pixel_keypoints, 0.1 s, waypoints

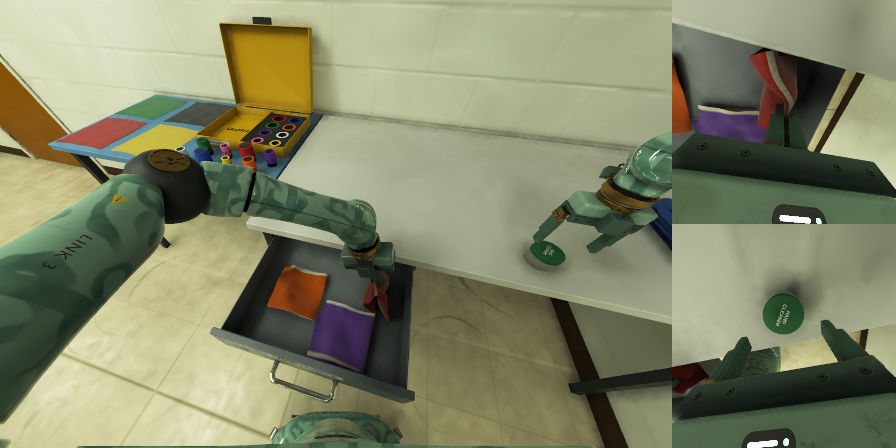R 518 40 503, 0 67 74, 96 20 -18, 98. L 102 138 564, 31 69 66, 92 -3 -40, 4. Base. Head 0 49. Camera 1299, 0 -66 -75

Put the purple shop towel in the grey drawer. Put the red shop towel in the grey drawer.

R777466499 L521537519537580515531579511 B500500500 E495499
